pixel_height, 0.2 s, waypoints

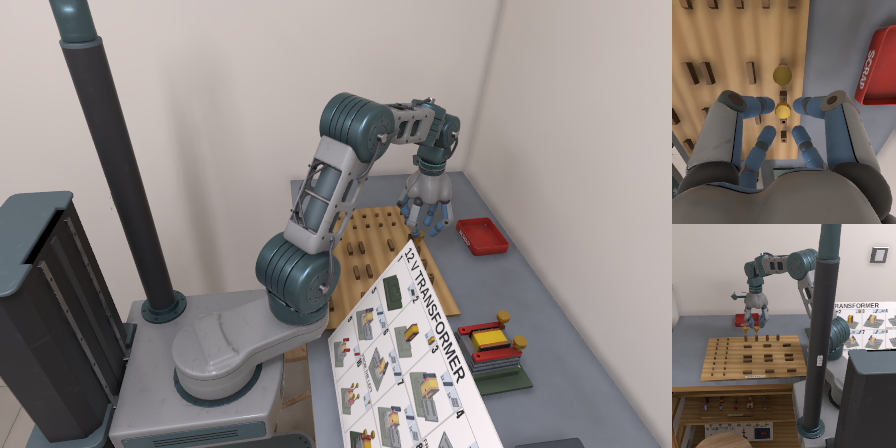R 227 654 872, 0 100 0, 81 0 -59, 41, tips 0 -30 158, 29 0 158, 0 30 158, -29 0 157. Base. Camera 764, 1 60 80, 100 -2 0

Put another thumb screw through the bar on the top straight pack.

R420226103500500500501t500500500i500500500m500500500r500500500 B500500500
